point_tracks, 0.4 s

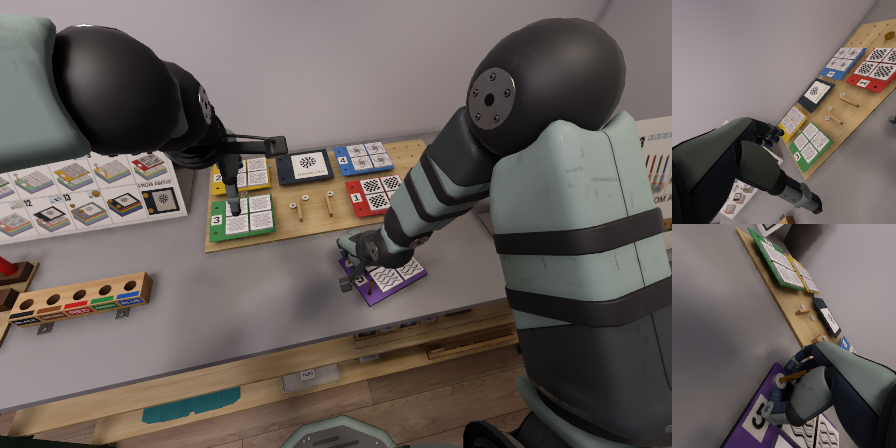R 31 88 660, 0 64 77, -49 -67 56, 17, tips 14 20 91, 14 62 91, 6 37 62, -8 34 55. L -148 -58 440, 0 63 77, 21 76 -62, 81, tips 13 10 103, 18 -89 104, 3 -89 105, -11 -90 102. Base. Camera 1373, 0 -63 -77
0: (351.0, 229.0, 0.568)
1: (353.4, 269.4, 0.649)
2: (344.7, 256.8, 0.670)
3: (0.014, 0.020, 0.091)
4: (0.014, 0.062, 0.091)
5: (0.006, 0.037, 0.062)
6: (-0.008, 0.034, 0.055)
10: (207.7, 107.5, 0.347)
11: (234.5, 208.5, 0.409)
12: (234.4, 162.1, 0.471)
13: (0.013, 0.010, 0.103)
14: (0.018, -0.089, 0.104)
15: (0.003, -0.089, 0.105)
16: (-0.011, -0.090, 0.102)
base: (0.000, 0.000, 0.000)

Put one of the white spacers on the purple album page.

0: (351.4, 220.3, 0.550)
1: (354.1, 263.5, 0.631)
2: (344.6, 249.9, 0.653)
3: (0.014, 0.018, 0.091)
4: (0.013, 0.062, 0.092)
5: (0.006, 0.037, 0.061)
6: (-0.008, 0.034, 0.056)
10: (207.8, 107.5, 0.347)
11: (234.5, 208.4, 0.409)
12: (234.5, 162.0, 0.471)
